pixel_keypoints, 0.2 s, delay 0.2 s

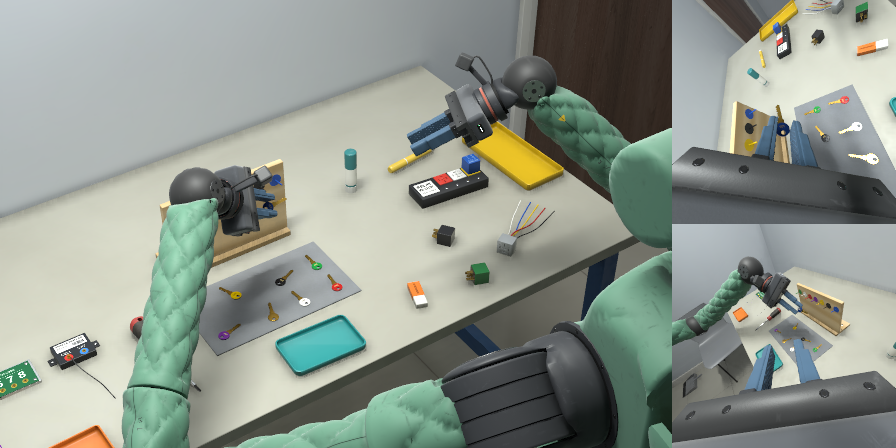R 136 -137 1874, -87 45 20, -10 -55 83, 28. L -120 -32 1973, 49 7 87, 16 97 -17, 19. Camera 2188, -2 -78 -63

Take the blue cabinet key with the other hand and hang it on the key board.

R600339522545408521538386520 L393462500428478503434465497
